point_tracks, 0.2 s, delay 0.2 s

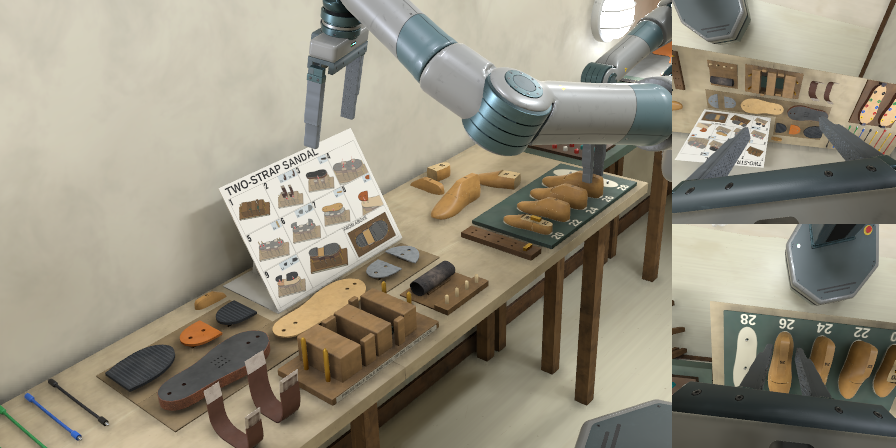R 665 -128 2199, 8 88 46, -71 38 -60, 42. L -9 -168 1446, -10 84 53, -44 44 -78, 128. Base. Camera 1001, -8 -89 -46
0: (594.6, 130.1, 2.143)
1: (598.2, 169.4, 2.217)
2: (585.4, 177.5, 2.180)
10: (336.9, 57.7, 1.382)
11: (309.6, 140.2, 1.388)
12: (348.2, 109.4, 1.504)
base: (0.000, 0.000, 0.000)

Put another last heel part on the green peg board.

0: (572.4, 107.3, 2.146)
1: (578.1, 147.0, 2.221)
2: (562.7, 155.7, 2.179)
10: (336.9, 57.8, 1.381)
11: (309.7, 140.3, 1.388)
12: (348.4, 109.4, 1.503)
